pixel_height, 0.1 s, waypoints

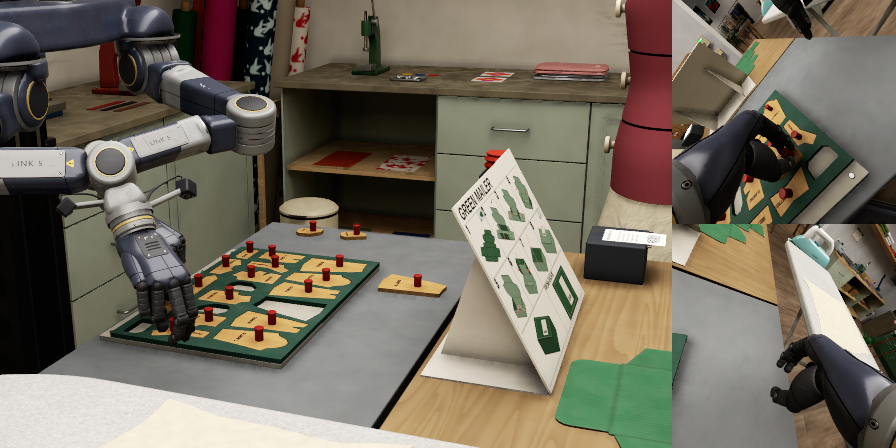R -234 500 1171, 0 100 0, 63 0 -78, 30, tips 15 24 124, 24 69 125, 6 69 125, -10 40 66, -22 39 60. L -298 543 1417, 8 100 4, -82 5 57, 7, tips 15 -34 124, 24 -55 126, 6 -58 125, -10 -41 63, -21 -39 57. Base. Camera 612, 0 29 96, 100 1 0

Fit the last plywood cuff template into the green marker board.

R170327112500500499501t500500500i500500500m500500500r500500500l500500500 L133307054502502495493t500498500i500502500m500500500r500501500l500500500 B500500500
